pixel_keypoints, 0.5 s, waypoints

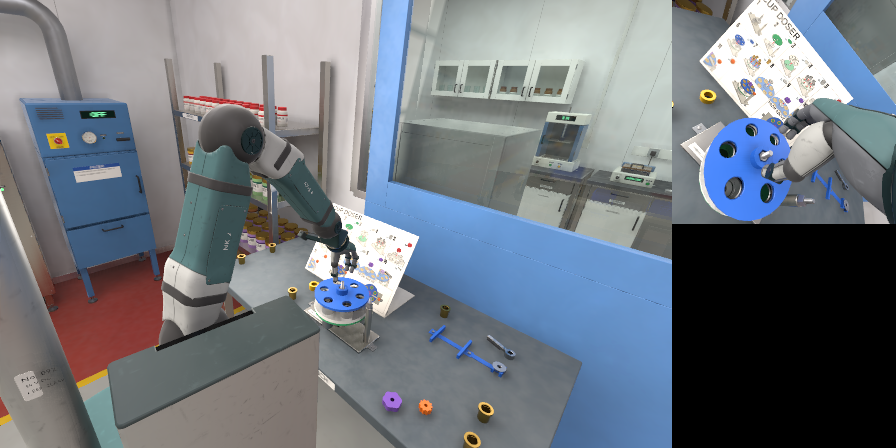R 20 149 982, -5 91 40, 57 -31 76, 56, tips 15 11 125, 21 82 125, 4 82 125. Base. Camera 729, 5 -91 -40

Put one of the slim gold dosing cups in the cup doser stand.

R508516498497577494513560501t500498500i500504501m500495499 B500500500
